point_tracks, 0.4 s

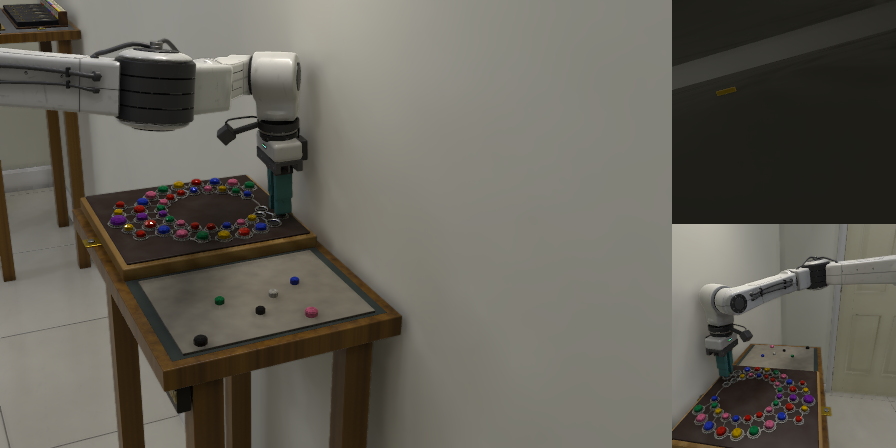R -96 -35 1452, 0 91 42, 40 38 -83, 16. Base. Camera 600, 4 -92 -40
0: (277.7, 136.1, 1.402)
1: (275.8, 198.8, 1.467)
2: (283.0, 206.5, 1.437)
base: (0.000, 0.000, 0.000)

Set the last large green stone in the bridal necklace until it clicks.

0: (277.3, 147.9, 1.410)
1: (277.1, 211.5, 1.469)
2: (281.0, 215.8, 1.452)
